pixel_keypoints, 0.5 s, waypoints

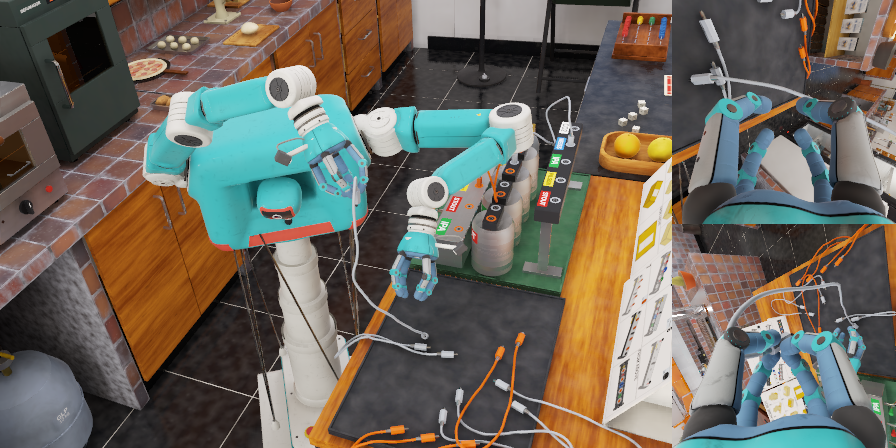R 28 -56 1184, 50 87 -1, 22 -11 97, 6, tips 0 -14 121, 5 0 115, 0 5 116, -15 0 121. L 157 144 1410, -17 98 -12, 42 -4 -91, 36, tips 0 25 123, 25 0 123, 0 -25 123, -25 0 123. Base. Camera 1138, -11 -80 -59

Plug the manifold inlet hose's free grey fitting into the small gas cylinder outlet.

R481363500513452502516450497t501523484i481500485m500480484r532498475 L583517500582602498566600502t500499499i500500500m500500500r500500499 B500500500
